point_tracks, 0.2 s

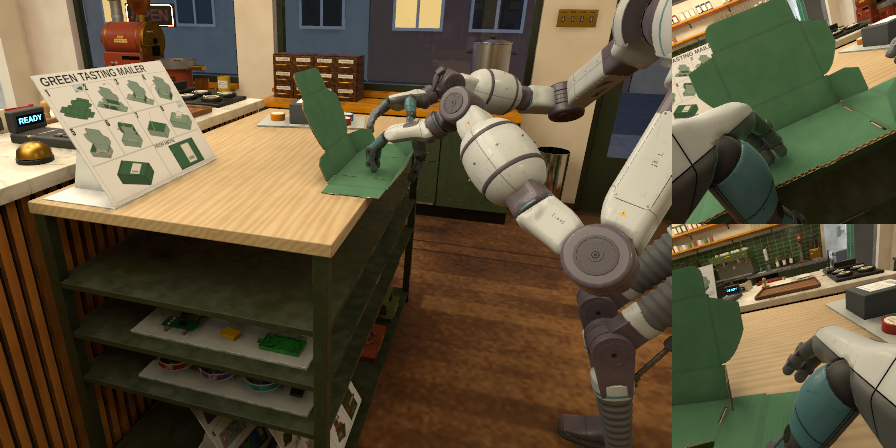R 165 -299 1550, -41 87 -27, -86 -27 43, 100, tips 21 -2 153, 30 118 155, 6 118 155. L 151 -142 1287, -16 76 62, 92 34 -18, 78, tips 22 -9 153, 30 -107 154, 6 -107 155. Base. Camera 1240, 1 -92 -39
0: (401.6, 97.3, 1.582)
1: (405.0, 131.6, 1.524)
2: (370.4, 124.4, 1.576)
3: (0.021, -0.002, 0.153)
4: (0.030, 0.118, 0.155)
5: (0.006, 0.118, 0.155)
10: (404.4, 127.7, 1.212)
11: (410.8, 174.5, 1.278)
12: (375.4, 162.4, 1.296)
13: (0.022, -0.009, 0.153)
14: (0.030, -0.107, 0.154)
15: (0.006, -0.107, 0.155)
base: (0.000, 0.000, 0.000)

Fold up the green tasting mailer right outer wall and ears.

0: (411.3, 98.5, 1.596)
1: (408.1, 133.4, 1.545)
2: (376.1, 120.1, 1.595)
3: (0.021, -0.003, 0.153)
5: (0.006, 0.117, 0.155)
10: (403.0, 130.7, 1.216)
11: (410.5, 176.8, 1.282)
12: (375.9, 166.1, 1.300)
15: (0.006, -0.101, 0.155)
